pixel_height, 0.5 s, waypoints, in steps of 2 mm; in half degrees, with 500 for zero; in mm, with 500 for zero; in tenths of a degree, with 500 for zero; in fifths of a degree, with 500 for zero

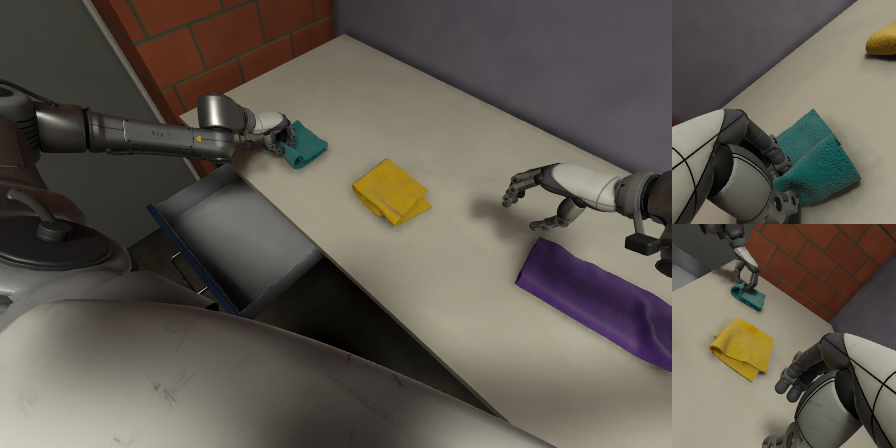R 358 444 302, -9 99 13, -53 -16 83, 45, tips 14 20 134, 25 81 135, 6 81 135, -12 82 131. L -151 581 623, 12 98 13, -70 18 -69, 9, tips 17 -40 132, 24 -64 135, 6 -66 135, -11 -63 132. Base. Head 22 58. Camera 1431, 0 85 53, 100 0 0

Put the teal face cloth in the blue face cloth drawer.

R523212494500500499501t500500500i500500500m500500500r500500500 L268156425500500500491t501485494i499510497m500505498r500501499 B500500500
